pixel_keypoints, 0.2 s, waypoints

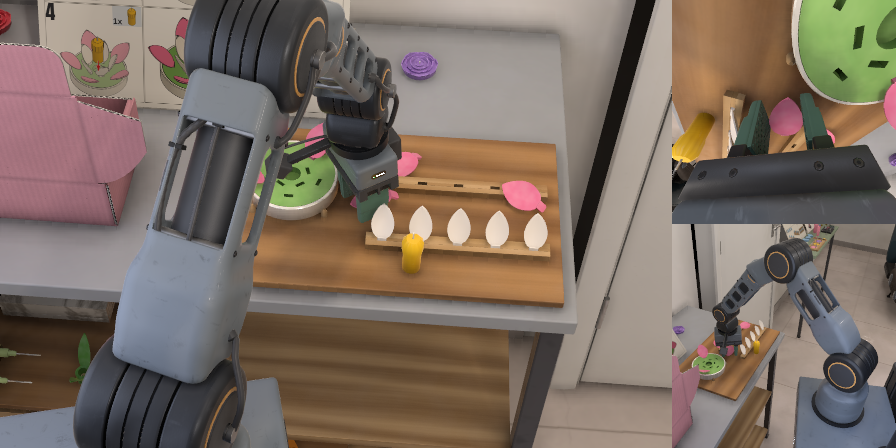R 35 -34 1359, 7 64 77, -44 -67 60, 36. Camera 1069, 0 -64 -77

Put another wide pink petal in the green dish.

R511336491535457492512426488
